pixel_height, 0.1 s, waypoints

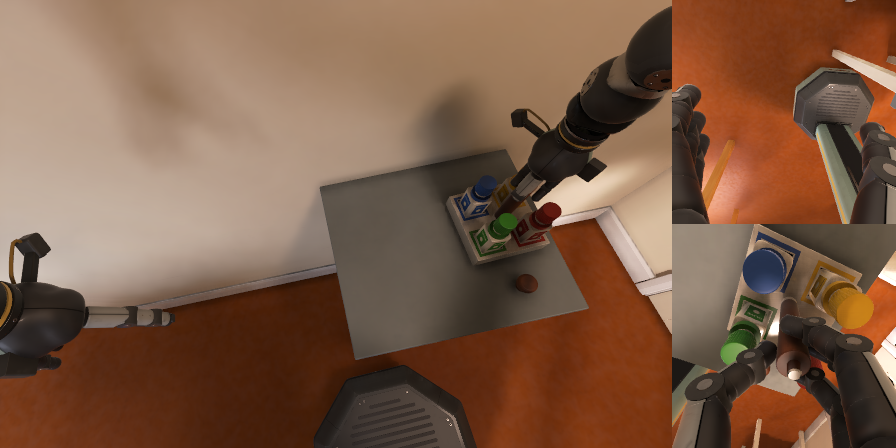R 320 533 302, -1 100 0, 76 1 64, 24, tips 0 -15 145, 23 6 147, 0 27 147, -23 8 147. L -333 429 44, 0 100 0, 98 0 22, 126, tips 0 76 145, 23 -74 147, 0 -74 147, -23 -74 147. Base. Camera 707, -5 91 41, 100 6 0

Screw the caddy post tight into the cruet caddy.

R525189174500501500497t500503499i500499500m500497499r500498500 L105331278 B500500500
